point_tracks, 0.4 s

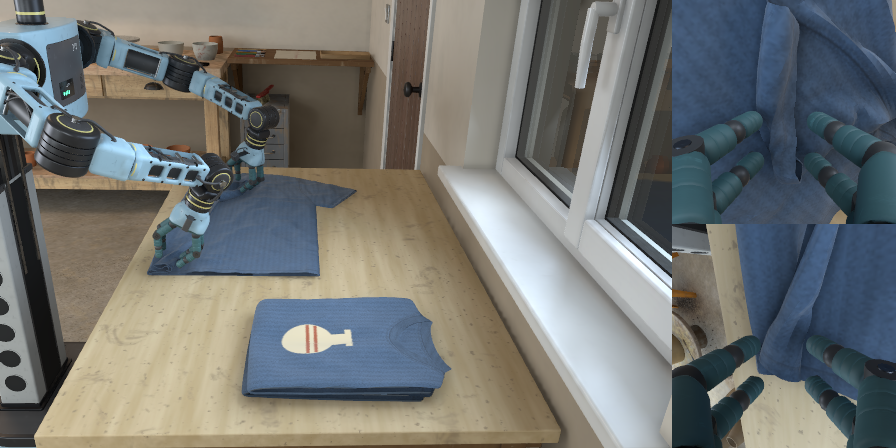R -371 67 1345, -49 80 34, 87 44 23, 34, tips 19 -25 131, 19 25 131, -19 25 131, -19 -25 131. L -283 -124 1769, -37 78 50, -78 -55 29, 33, tips 19 25 131, 19 -24 131, -19 -24 131, -19 25 131. Base. Camera 1450, 3 -91 -41
0: (193.1, 209.9, 1.305)
1: (160.1, 247.6, 1.339)
2: (182.2, 257.7, 1.352)
3: (0.019, -0.025, 0.131)
4: (0.019, 0.025, 0.131)
5: (-0.019, 0.025, 0.131)
6: (-0.019, -0.025, 0.131)
10: (252.1, 147.5, 1.709)
11: (233.6, 176.8, 1.777)
12: (246.6, 186.2, 1.762)
13: (0.019, 0.025, 0.131)
14: (0.019, -0.024, 0.131)
15: (-0.019, -0.024, 0.131)
16: (-0.019, 0.025, 0.131)
base: (0.000, 0.000, 0.000)

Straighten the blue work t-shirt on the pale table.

0: (196.0, 208.8, 1.304)
1: (162.8, 247.0, 1.339)
2: (189.5, 258.0, 1.353)
3: (0.019, -0.029, 0.131)
4: (0.019, 0.030, 0.131)
5: (-0.019, 0.030, 0.131)
6: (-0.019, -0.030, 0.131)
10: (253.2, 147.1, 1.706)
11: (234.7, 176.7, 1.775)
12: (250.7, 187.4, 1.756)
13: (0.019, 0.030, 0.131)
14: (0.019, -0.030, 0.131)
15: (-0.019, -0.029, 0.131)
16: (-0.019, 0.029, 0.131)
